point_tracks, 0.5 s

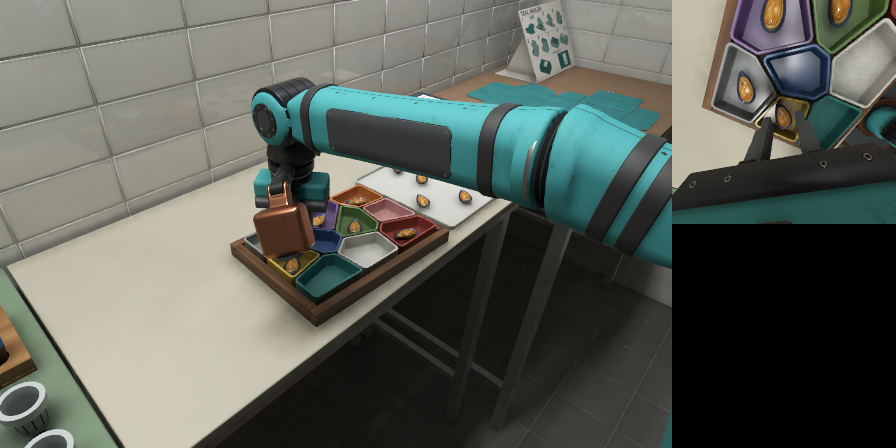R -69 26 785, -1 82 57, 99 7 -9, 31. Camera 539, 0 -82 -57
0: (291.0, 175.9, 0.716)
1: (279.4, 237.5, 0.787)
2: (309.1, 239.8, 0.782)

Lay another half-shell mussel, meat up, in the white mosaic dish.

0: (335.7, 136.6, 0.806)
1: (320.3, 195.0, 0.877)
2: (349.8, 197.2, 0.872)
